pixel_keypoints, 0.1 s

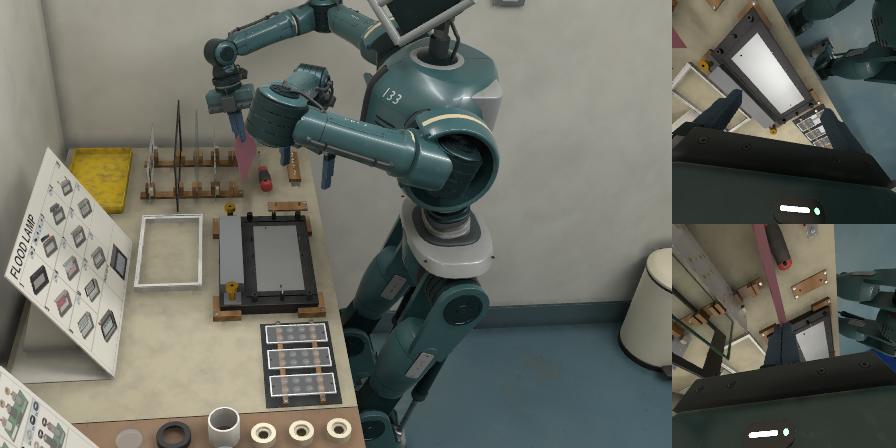R -232 -212 1853, 17 89 43, 98 -13 -12, 0. L -65 -112 1611, -8 81 59, 74 44 -51, 110. Base. Camera 1124, 7 -80 -59

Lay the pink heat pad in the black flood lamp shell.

R392315491406387481416383478 L472345500 B500500500
